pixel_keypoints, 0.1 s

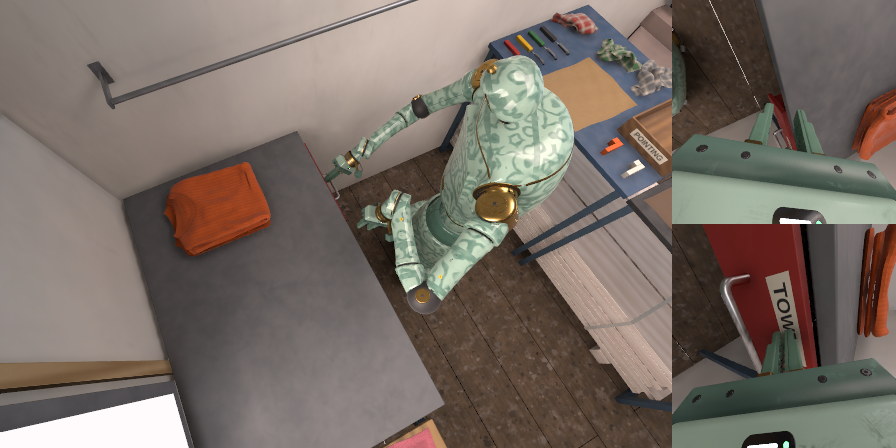R -36 -193 1447, -74 55 37, -49 -8 -87, 4. L 105 6 1217, -42 32 85, -90 -19 -38, 30. Base. Camera 1996, 1 -37 -93

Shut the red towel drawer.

R511407500492435503487432496 L546484500 B500500500
